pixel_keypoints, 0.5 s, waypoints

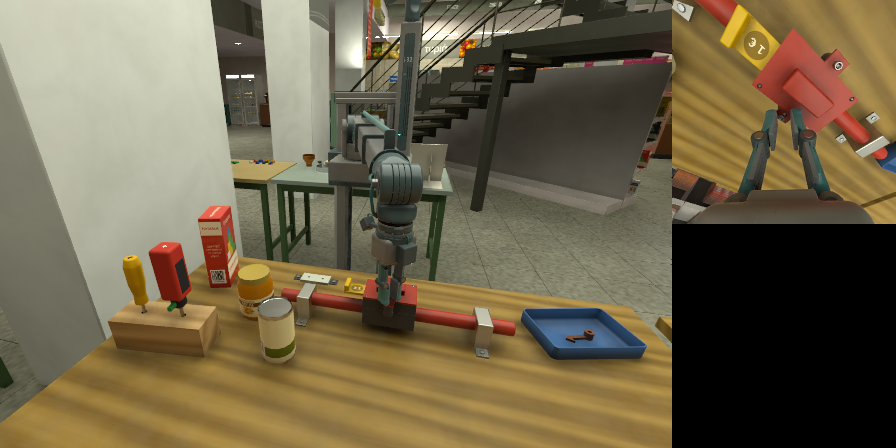R 107 140 633, 0 92 39, 87 -19 45, 17. Base. Camera 485, 0 -92 -39

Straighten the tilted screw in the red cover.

R557520501546605501560597501
